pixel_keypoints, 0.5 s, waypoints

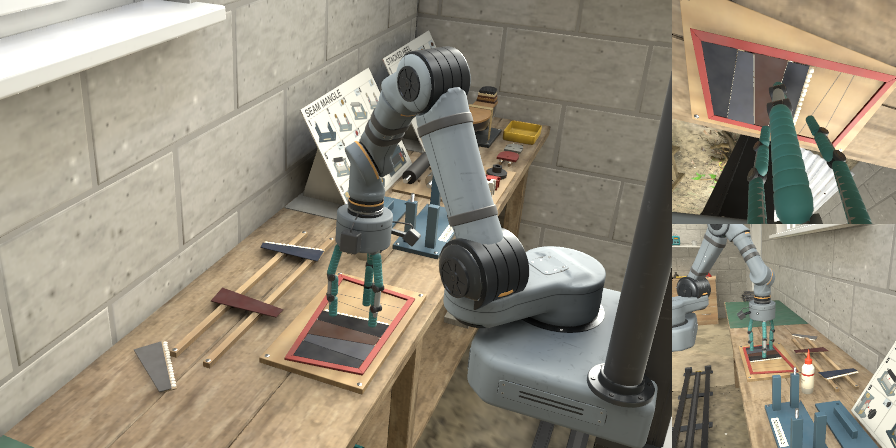R 40 161 1473, -6 92 38, -58 -34 74, 76. Base. Camera 855, 3 -89 -45

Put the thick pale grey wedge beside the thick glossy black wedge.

R423559451428669450416628460
